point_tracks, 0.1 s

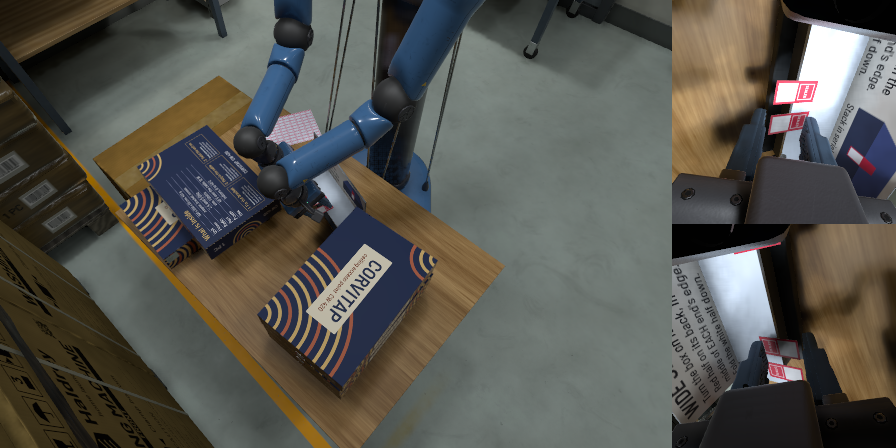R -107 -141 1195, 43 23 87, -75 63 21, 36. L -42 -42 1137, 43 22 88, 75 -63 -21, 36. Base. Camera 1694, -1 -50 -86
0: (273.1, 157.6, 1.090)
1: (304.2, 166.5, 1.189)
2: (289.6, 179.5, 1.201)
10: (296.7, 194.5, 1.032)
11: (327.2, 200.5, 1.131)
12: (311.7, 213.8, 1.143)
base: (0.000, 0.000, 0.000)

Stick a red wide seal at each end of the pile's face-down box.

0: (273.3, 158.7, 1.096)
1: (305.0, 167.0, 1.194)
2: (290.7, 180.1, 1.206)
10: (297.4, 195.7, 1.038)
11: (328.2, 201.1, 1.137)
12: (312.9, 214.4, 1.149)
